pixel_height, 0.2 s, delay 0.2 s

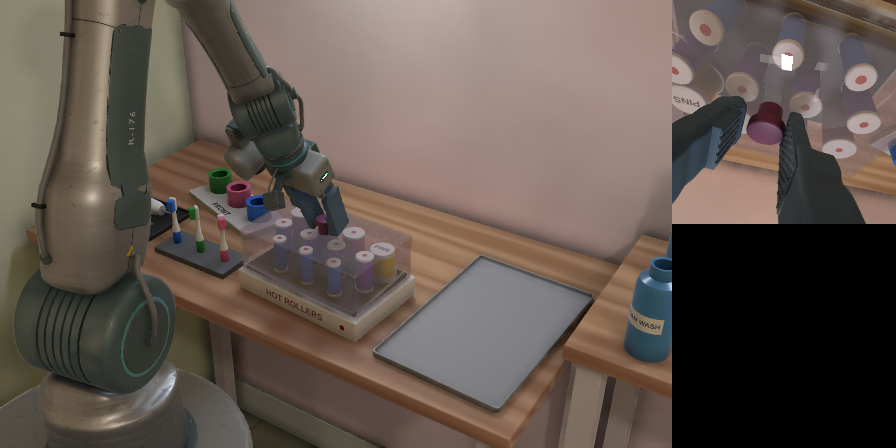R -38 645 1122, 27 90 34, -78 0 63, 31. Base. Camera 780, -1 51 86, 100 2 0

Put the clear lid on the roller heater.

R315217134500500500507 B500500500
